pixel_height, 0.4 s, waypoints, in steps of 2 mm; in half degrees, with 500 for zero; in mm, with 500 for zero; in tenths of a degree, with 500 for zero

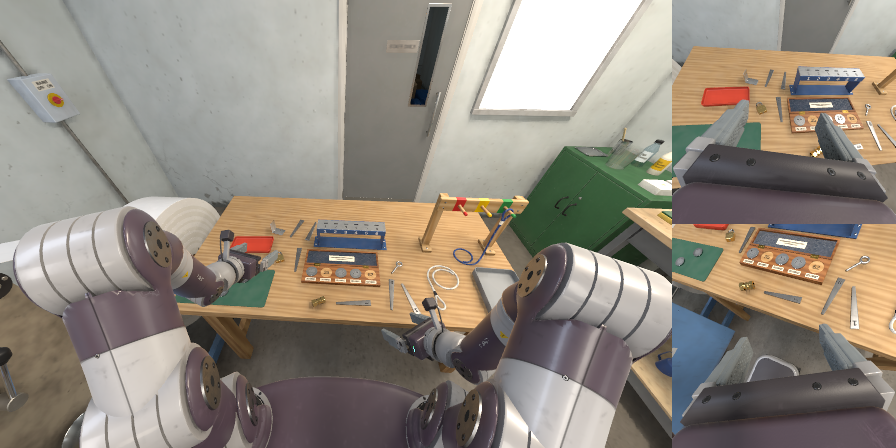R 184 645 264, -36 73 58, 88 5 48, 94. L -237 533 443, 20 50 84, 97 4 -25, 94. Base. Camera 1703, 0 68 73, 100 0 0

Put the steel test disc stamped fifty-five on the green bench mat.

R379293506510490504490 L283256536493532502490 B500500500
